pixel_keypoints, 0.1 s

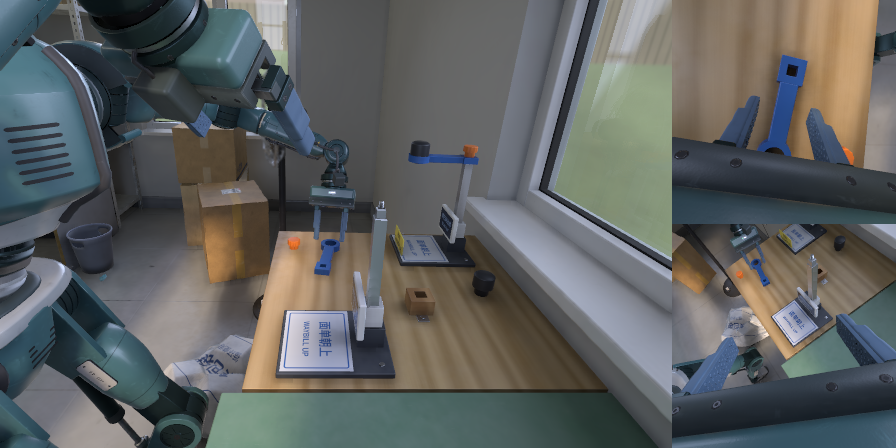R -85 -90 370, 25 35 90, 92 22 -34, 110. L -17 30 955, -9 100 -3, -99 -9 10, 53. Base. Camera 478, 4 -92 -40

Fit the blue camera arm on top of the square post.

R333210500 L496454502477521502506526502 B500500500
